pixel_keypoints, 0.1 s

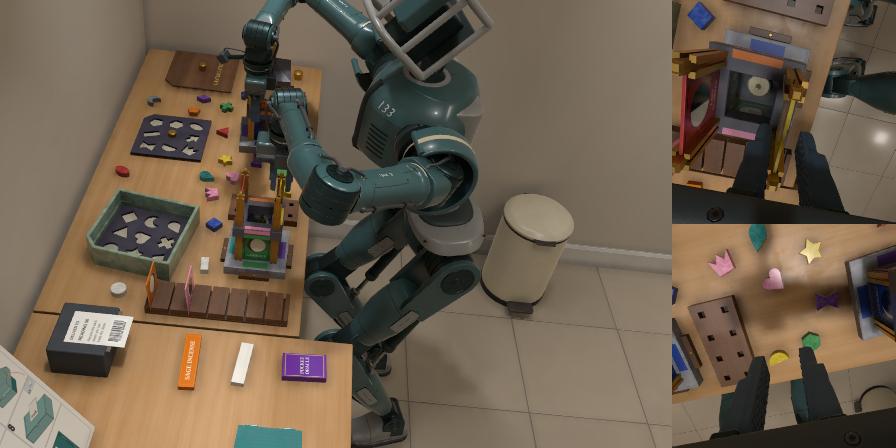R -195 -270 1764, -11 73 68, 3 -68 74, 26. L -119 -85 1566, -12 72 68, 99 11 6, 21. Base. Camera 1223, 12 -73 -67

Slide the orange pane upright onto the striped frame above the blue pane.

R421269500 L447360488 B500500500
